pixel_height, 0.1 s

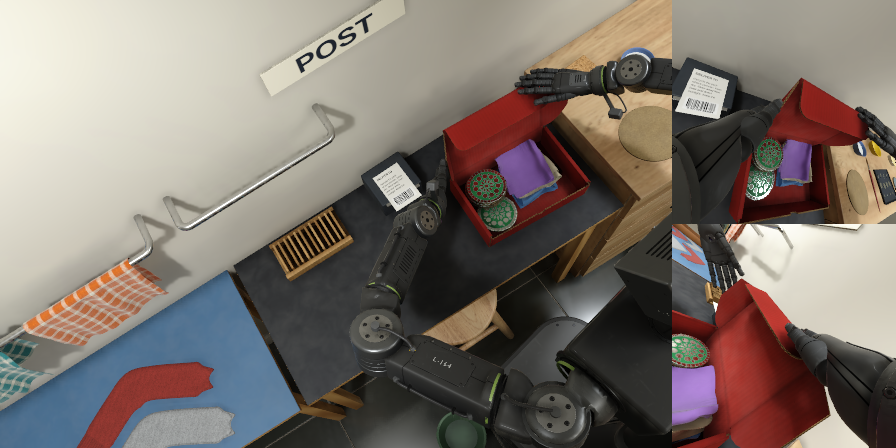R 252 1301 758, -40 91 8, -89 -41 21, 26, tips 47 87 63, 23 121 81, 4 129 85, -14 122 82, -33 103 72. L 52 1272 563, 90 29 32, 43 -55 -72, 23, tips 47 -87 62, 23 -118 84, 4 -129 86, -15 -122 82, -33 -104 71. Base. Camera 1502, -18 92 35, 98 19 0

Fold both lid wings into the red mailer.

R548105189499499495485t500500500i501474519m500499502r500500500 L461178230500500500499t500500500i501501501m500500500r500500499l500501501 B500500500
